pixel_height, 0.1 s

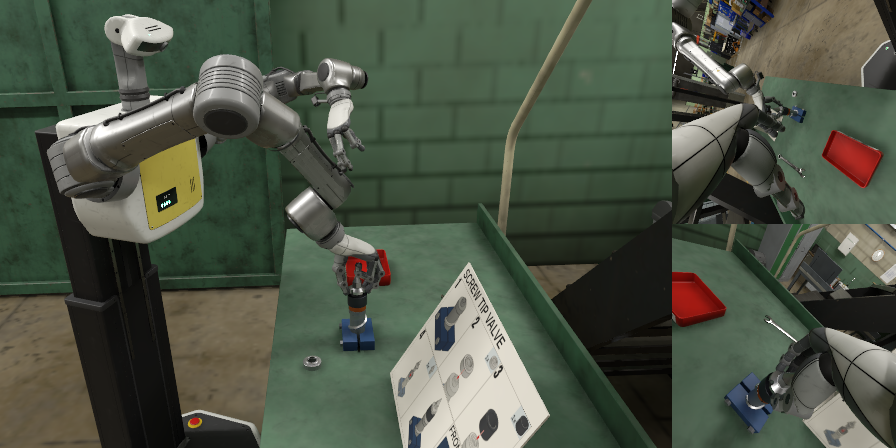R 32 644 1116, 0 100 0, 95 0 30, 32, tips 14 25 134, 26 73 135, 6 73 135, -11 46 60. L 34 448 1467, 45 89 -3, 31 -12 94, 104, tips 9 10 133, 26 -112 135, 6 -113 135, -11 -44 71. Base. Camera 784, -1 40 92, 100 2 0

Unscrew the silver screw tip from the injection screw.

R356286140501480500485t498519496i499490498m500492497r500499501 L352156336500500500500t500500500m500500500r500500500 B500500500
